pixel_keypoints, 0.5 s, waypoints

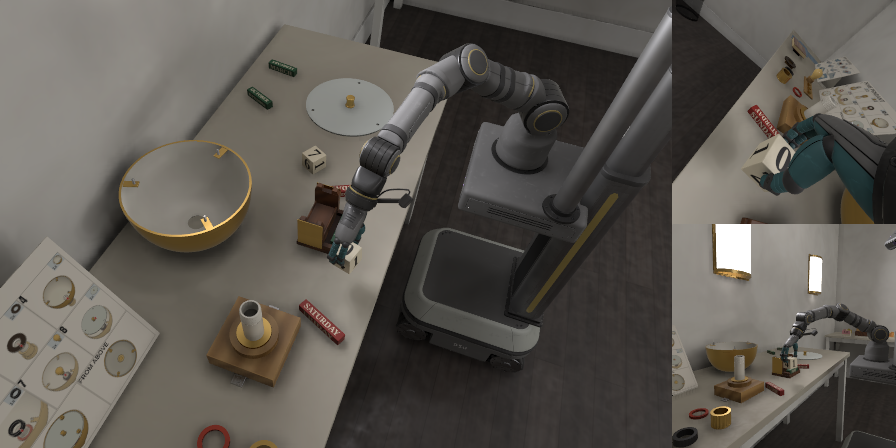R 23 60 1052, -5 61 79, -58 63 -52, 41, tips 13 10 104, 17 64 105, 3 65 105. Base. Camera 1759, 5 -61 -79

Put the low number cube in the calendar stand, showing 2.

R498426493506481484484488504t501515498i500490498m500495499 B500500500
